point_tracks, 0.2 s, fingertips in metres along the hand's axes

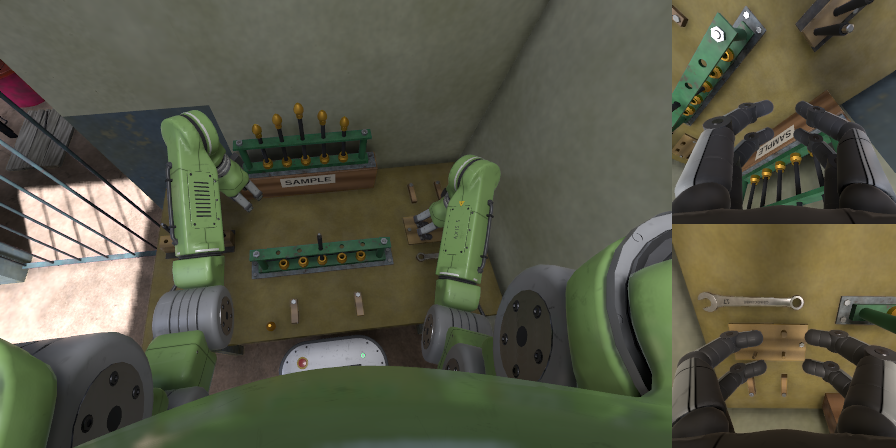R 274 19 839, 0 44 90, -99 13 -6, 41, tips 19 -28 131, 18 29 131, -18 28 131, -18 -28 131. L -228 -69 776, 10 32 94, -79 -55 27, 24, tips 18 20 147, 18 -20 147, -18 -20 146, -18 20 147. Base. Camera 883, 0 -43 -90
0: (450.7, 208.7, 0.732)
1: (446.7, 228.4, 0.841)
2: (425.0, 231.3, 0.838)
3 thumb: (0.019, -0.028, 0.131)
4 index: (0.018, 0.029, 0.131)
5 middle: (-0.018, 0.028, 0.131)
6 ring: (-0.018, -0.028, 0.131)
10: (222.9, 172.5, 0.663)
11: (237.9, 190.8, 0.782)
12: (250.3, 200.1, 0.770)
13 thumb: (0.018, 0.020, 0.147)
14 index: (0.018, -0.020, 0.147)
15 middle: (-0.018, -0.020, 0.146)
16 ring: (-0.018, 0.020, 0.147)
base: (0.000, 0.000, 0.000)

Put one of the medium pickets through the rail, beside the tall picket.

0: (450.8, 208.6, 0.731)
1: (446.8, 228.3, 0.841)
2: (425.1, 231.3, 0.837)
6 ring: (-0.018, -0.027, 0.131)
10: (196.9, 176.6, 0.654)
11: (215.5, 194.2, 0.773)
12: (227.8, 203.5, 0.762)
13 thumb: (0.018, 0.019, 0.147)
